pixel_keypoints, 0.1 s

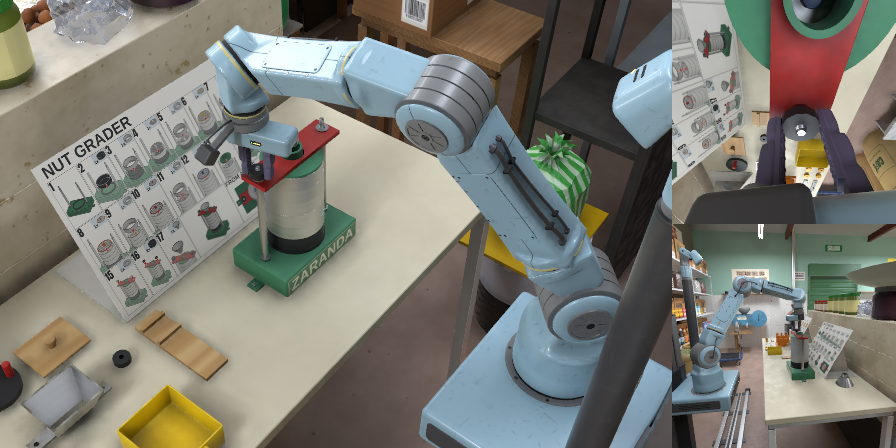R -136 -91 1289, -1 72 70, 93 26 -26, 27. Base. Camera 1091, 0 -71 -70

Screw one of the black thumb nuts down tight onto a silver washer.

R409318502411407500419415503 B500500500
